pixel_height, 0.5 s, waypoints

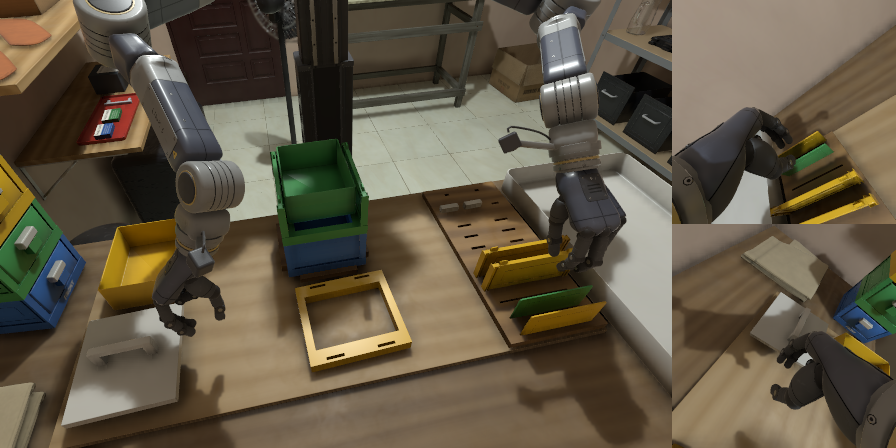R -226 522 313, 24 97 -10, -94 20 -27, 34, tips 15 22 124, 24 71 126, 6 71 126, -10 40 66, -21 39 59. L 348 457 380, 2 100 -10, -20 10 97, 16, tips 15 -31 125, 24 -62 125, 6 -63 125, -10 -40 66, -21 -39 60. Base. Camera 627, -2 70 71, 100 2 0

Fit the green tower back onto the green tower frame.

R202319105500500500501t500500500i500500500m500500500l500500500 L559286097497500499501t500500500m500500500r500500500l501500499 B500500500
